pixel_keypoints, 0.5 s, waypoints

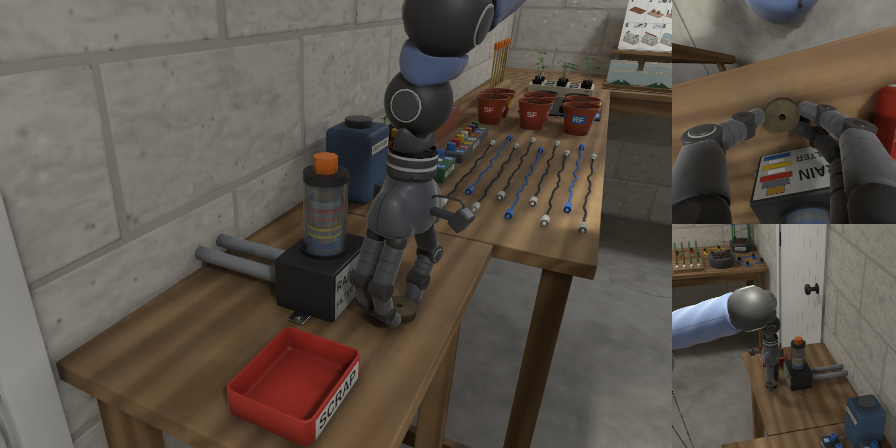R 82 102 670, -4 91 41, -70 27 -66, 41, tips 0 -37 177, 15 28 178, -15 26 178. Camera 398, 2 -91 -42

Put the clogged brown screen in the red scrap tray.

R567480486567596478547614495t500514497i500492498m500492497
